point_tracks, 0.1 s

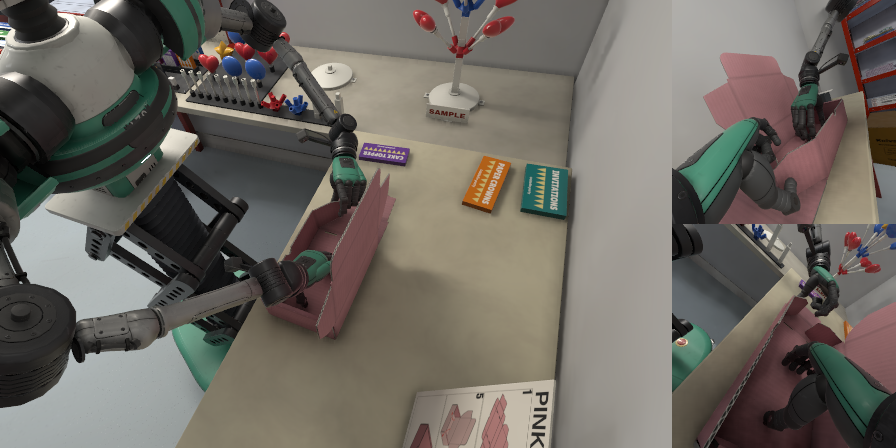R -48 132 862, 15 61 78, 41 -75 51, 74, tips 16 2 124, 21 90 125, 4 91 125, -13 91 122, -27 91 109. L 4 -23 935, -10 97 22, -21 -24 95, 34, tips 16 -13 110, 15 -81 111, 6 -44 74, -10 -40 66, -21 -39 60. Base. Camera 773, -11 -60 -79
0: (300.6, 253.5, 0.769)
1: (303.0, 302.4, 0.838)
2: (322.0, 266.4, 0.886)
3: (0.016, 0.002, 0.124)
4: (0.021, 0.090, 0.125)
5: (0.004, 0.091, 0.125)
6: (-0.013, 0.091, 0.122)
7: (-0.027, 0.091, 0.109)
10: (342.1, 161.7, 0.908)
11: (334.2, 210.6, 0.961)
12: (339.2, 215.6, 0.909)
13: (0.016, -0.013, 0.110)
14: (0.015, -0.081, 0.111)
15: (0.006, -0.044, 0.074)
16: (-0.010, -0.040, 0.066)
17: (-0.021, -0.039, 0.060)
base: (0.000, 0.000, 0.000)

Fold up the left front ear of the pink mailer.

0: (301.1, 258.0, 0.777)
1: (305.1, 302.9, 0.851)
2: (320.8, 272.7, 0.891)
3: (0.013, 0.008, 0.125)
4: (0.020, 0.092, 0.125)
7: (-0.028, 0.092, 0.108)
10: (345.2, 166.3, 0.897)
11: (337.9, 215.9, 0.947)
12: (339.3, 220.5, 0.895)
13: (0.015, -0.013, 0.109)
14: (0.015, -0.081, 0.112)
